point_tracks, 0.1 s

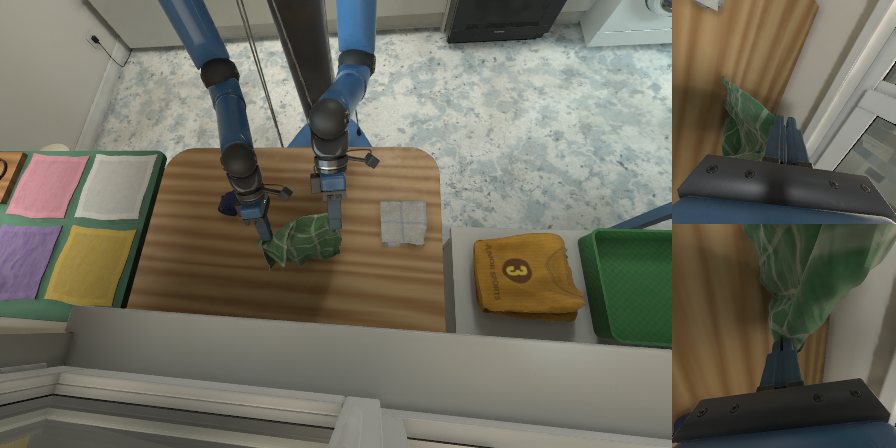R -187 29 812, 12 77 63, 2 63 -77, 2. L -2 -3 679, 5 89 45, 7 45 -89, 4. Base. Camera 1028, -12 -32 -94
0: (252.1, 197.3, 0.736)
1: (266.0, 231.1, 0.820)
2: (264.7, 236.5, 0.803)
10: (330.9, 170.0, 0.625)
11: (334.4, 224.1, 0.669)
12: (333.7, 219.3, 0.690)
base: (0.000, 0.000, 0.000)

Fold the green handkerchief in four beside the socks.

0: (255.2, 193.9, 0.755)
1: (268.7, 226.9, 0.841)
2: (267.6, 231.9, 0.825)
10: (332.4, 166.8, 0.643)
11: (335.7, 218.8, 0.691)
12: (335.3, 214.9, 0.709)
